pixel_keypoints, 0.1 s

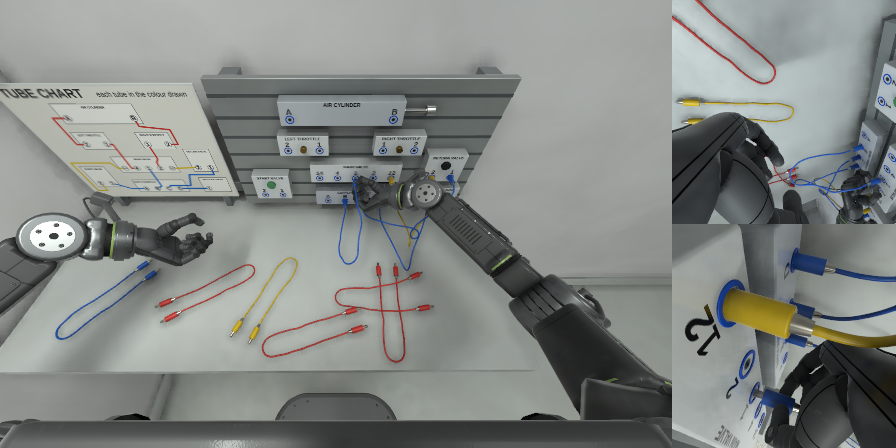R 45 -106 673, -82 -55 15, -26 60 76, 1, tips 14 29 90, 15 48 92, 5 38 53, -9 36 47, -18 35 43. L -245 8 493, 88 -39 27, -7 -66 -75, 15, tips 14 -21 91, 14 -59 92, 5 -37 62, -9 -34 55, -18 -33 50. Base. Head 0 52. Camera 613, 0 -62 -78

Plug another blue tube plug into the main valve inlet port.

R555472503517434508516439499t503520488i504480486m500500500r500500500l501499501 L307544500368494496378514505t500500500i500500500m500500500r500500499l500500500 B500500500 E500499
